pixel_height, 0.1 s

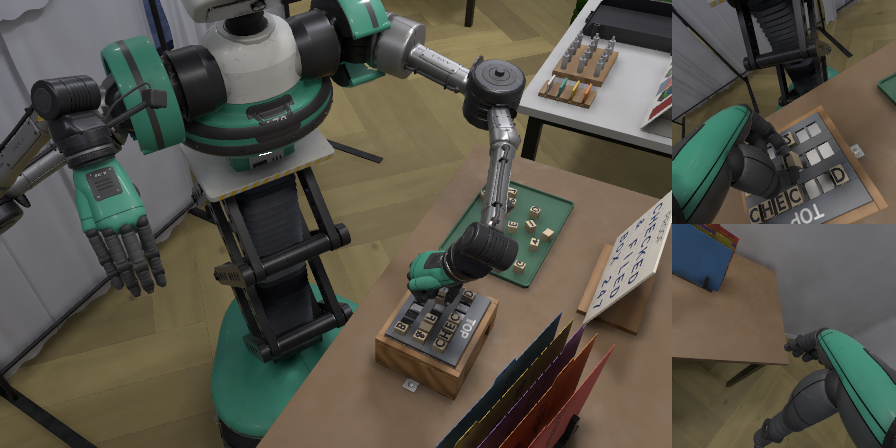R -291 589 561, 0 100 0, 48 0 -88, 96, tips 15 -12 123, 21 106 124, 4 106 125, -13 107 122, -28 104 102. L 142 829 666, 19 98 6, 84 -13 -53, 7, tips 15 -31 124, 15 -61 126, 7 -45 63, -10 -43 56, -22 -41 51. Base. Camera 954, -3 70 72, 100 5 0

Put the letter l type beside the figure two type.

R143251366t500500500i500500500m500500500r500500500 L439291126501498500493t501491498i501509497m500500500r500500500l501501501 B500500500
